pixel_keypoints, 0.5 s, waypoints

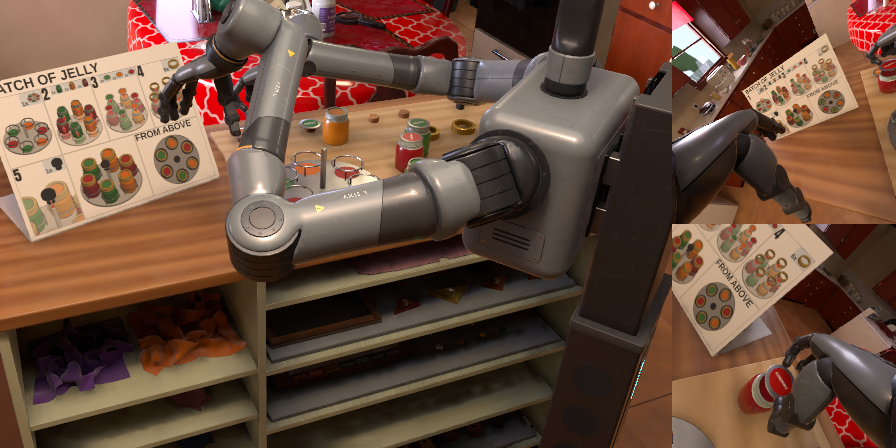R -172 -245 1760, -4 83 55, -89 -28 36, 27, tips 17 17 108, 27 76 109, 6 44 66, -13 41 58. L -216 -175 1329, -4 84 54, 85 31 -42, 96, tips 17 13 122, 29 -106 123, 6 -107 125, -18 -107 121. Base. Camera 870, 4 -84 -54

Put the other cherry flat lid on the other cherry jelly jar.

R421275509428353510416348507t501504499i500495499m500500500r500500500 L367240500 B500500500
